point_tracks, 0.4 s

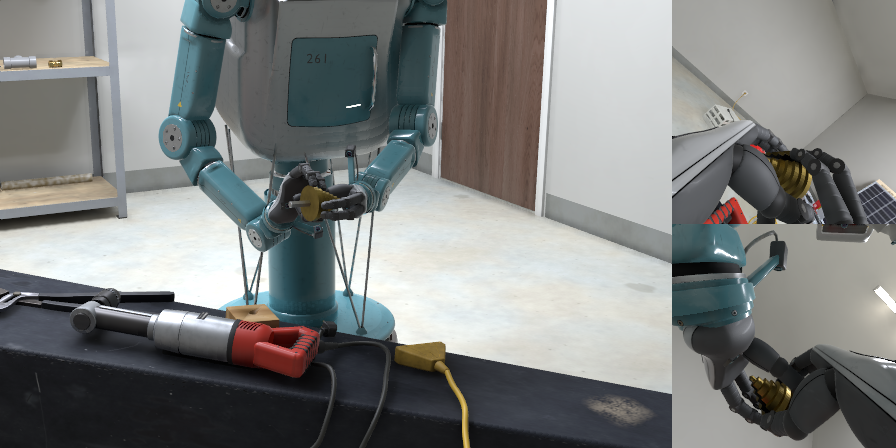R -33 -43 1689, 45 24 -86, 0 -96 -27, 43, tips 16 16 125, 22 69 125, 4 79 126. L -38 -37 1681, -84 9 -54, -55 -23 81, 76, tips 15 -1 125, 21 -92 125, 4 -92 125. Camera 1101, 0 -96 -27
0: (289.2, 185.0, 1.792)
1: (316.7, 216.0, 1.697)
2: (316.6, 181.7, 1.681)
3: (0.016, 0.016, 0.125)
4: (0.022, 0.069, 0.125)
5: (0.004, 0.079, 0.126)
10: (368.9, 196.9, 1.746)
11: (299.4, 196.6, 1.720)
12: (328.0, 207.9, 1.642)
13: (0.015, -0.001, 0.125)
14: (0.021, -0.092, 0.125)
15: (0.004, -0.092, 0.125)

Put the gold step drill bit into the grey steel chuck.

0: (289.2, 184.5, 1.792)
1: (316.8, 211.5, 1.695)
2: (316.7, 185.1, 1.682)
3: (0.019, 0.065, 0.105)
4: (0.020, 0.040, 0.114)
5: (0.004, 0.060, 0.120)
10: (369.0, 196.5, 1.746)
11: (300.7, 196.8, 1.716)
12: (326.8, 207.0, 1.646)
13: (0.015, -0.004, 0.125)
14: (0.021, -0.086, 0.125)
15: (0.004, -0.087, 0.125)
